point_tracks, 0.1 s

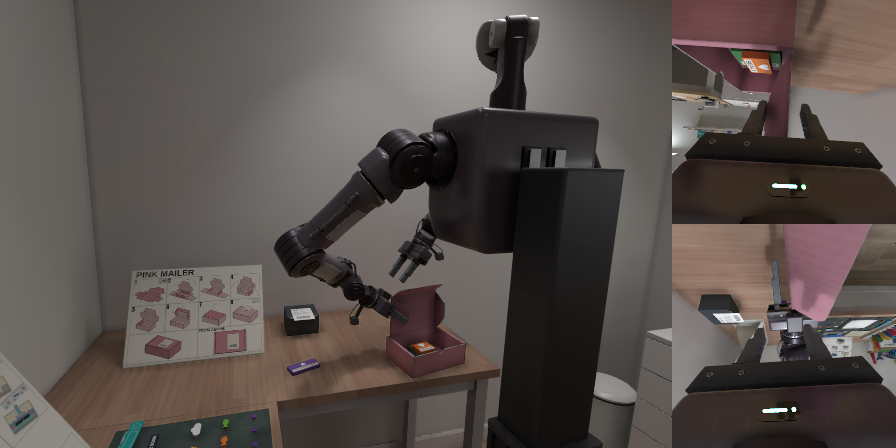R 205 171 1135, -61 78 -12, 37 14 -92, 55. L 208 305 1135, 75 53 38, -37 -14 92, 47. Base. Camera 602, 2 -99 -15
0: (417.9, 246.1, 1.150)
1: (391.0, 271.7, 1.169)
2: (403.2, 278.2, 1.100)
10: (372.1, 298.8, 1.089)
11: (392.6, 311.3, 1.166)
12: (403.6, 319.2, 1.104)
base: (0.000, 0.000, 0.000)

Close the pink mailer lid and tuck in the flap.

0: (418.0, 246.1, 1.150)
1: (391.0, 271.7, 1.169)
2: (403.2, 278.2, 1.100)
10: (372.3, 298.8, 1.089)
11: (391.2, 310.2, 1.175)
12: (405.5, 320.5, 1.094)
